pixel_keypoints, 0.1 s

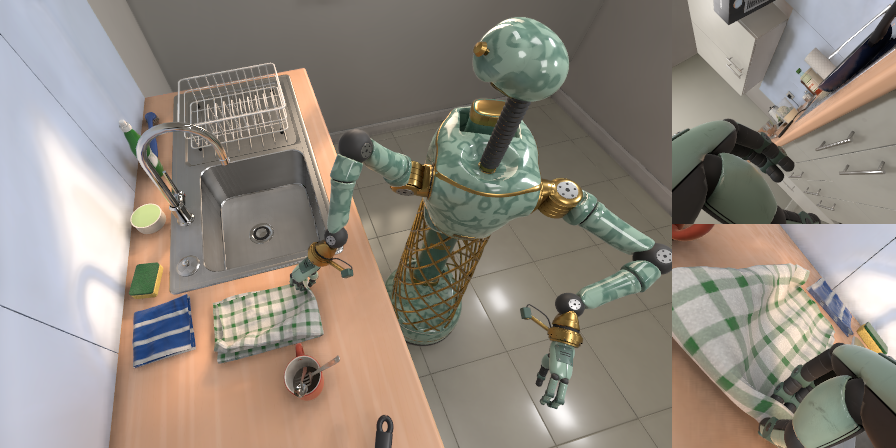R -81 167 916, 3 56 83, -94 30 -17, 6, tips 13 29 104, 18 47 105, 4 49 105. L 461 373 750, -19 90 39, 27 -34 90, 40, tips 13 -13 105, 18 -66 105, 4 -66 105. Camera 1771, -4 -56 -83

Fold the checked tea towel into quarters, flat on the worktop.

R464557492475585494463591492t500497501i500504501m500503501 L729687500701730504708766496t500500500i500500500m500500500
